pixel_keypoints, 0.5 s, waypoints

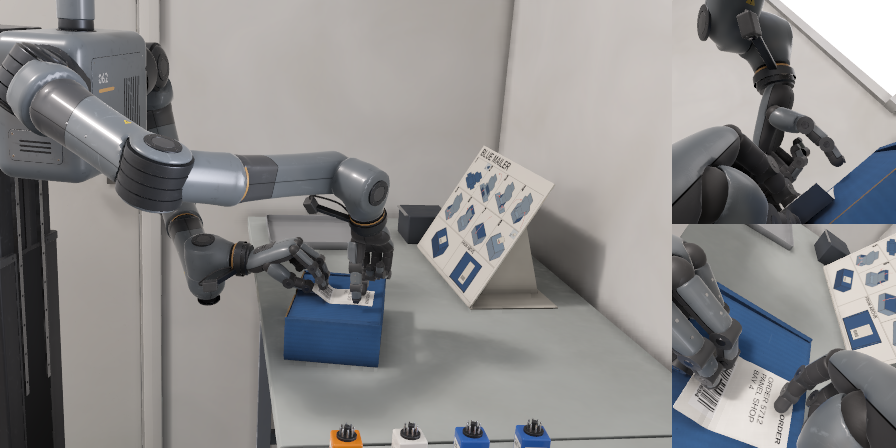R 47 118 1439, -7 99 12, 33 -9 94, 32, tips 17 13 124, 27 79 125, 6 44 75, -13 40 67. L -32 111 1478, 77 63 8, -62 72 33, 0, tips 16 -40 123, 24 -54 124, 6 -53 124, -14 -42 56. Base. Camera 600, 5 -96 -27

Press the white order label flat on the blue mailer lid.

R531500501521604502530596499t500501500i500499500m500500500r500500500 L430528500t501492497i500504498m500503499r500501500 B500500500
